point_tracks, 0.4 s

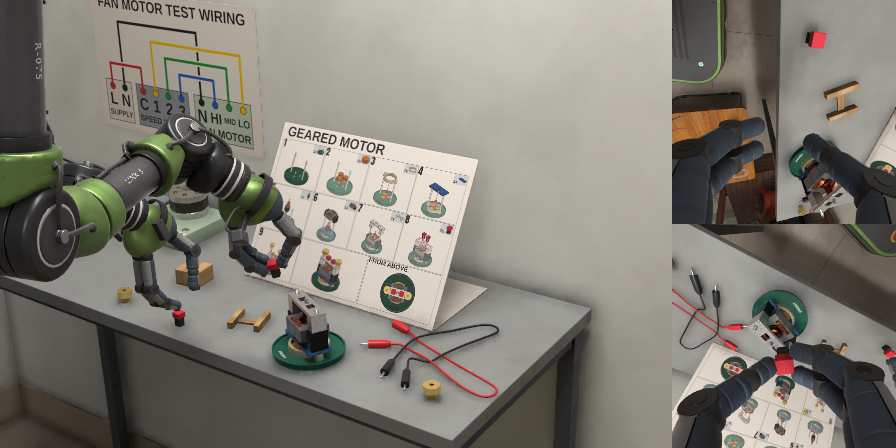R -94 54 1587, 23 74 63, -97 14 19, 10, tips 0 -14 144, 12 13 146, -12 13 146. L -242 106 1686, 37 84 40, 60 -54 58, 33, tips 0 26 145, 12 -25 147, -12 -25 147. Base. Camera 855, -4 -92 -39
0: (247.7, 198.1, 1.511)
1: (280.7, 258.3, 1.584)
2: (260.8, 261.1, 1.590)
3: (0.000, -0.014, 0.144)
4: (0.012, 0.013, 0.146)
5: (-0.012, 0.013, 0.146)
10: (146.0, 226.3, 1.638)
11: (191.6, 280.9, 1.701)
12: (168.1, 300.7, 1.670)
13: (0.000, 0.026, 0.145)
14: (0.012, -0.025, 0.147)
15: (-0.012, -0.025, 0.147)
base: (0.000, 0.000, 0.000)

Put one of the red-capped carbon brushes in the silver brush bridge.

0: (249.5, 197.5, 1.517)
1: (278.7, 258.3, 1.591)
2: (265.7, 260.2, 1.594)
3: (0.000, -0.008, 0.142)
4: (0.012, 0.008, 0.145)
5: (-0.012, 0.008, 0.145)
10: (147.9, 225.9, 1.644)
11: (193.2, 280.7, 1.706)
12: (169.6, 300.4, 1.675)
13: (0.000, 0.025, 0.145)
14: (0.012, -0.024, 0.147)
15: (-0.012, -0.024, 0.147)
base: (-0.001, 0.000, -0.002)
